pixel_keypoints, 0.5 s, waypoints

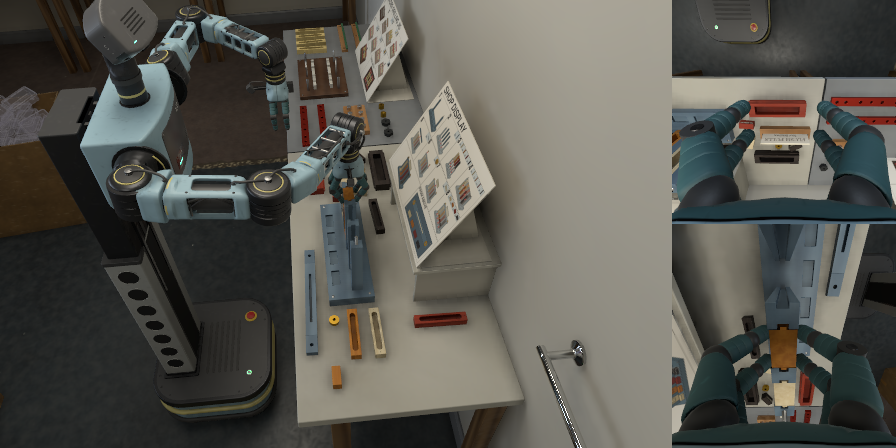R 34 -83 1404, 3 68 73, -100 8 -4, 22, tips 19 -20 130, 19 19 130, -19 19 130, -19 -20 130. L -173 -334 1606, 4 68 73, -8 -72 69, 69, tips 18 42 131, 19 -43 131, -19 -42 131, -19 43 131. Base. Camera 1180, -4 -68 -73

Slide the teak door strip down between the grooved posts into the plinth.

R511405501521453501502456501t500497500i500506500m500507500r500495500 L440290500i500500500 B500500500
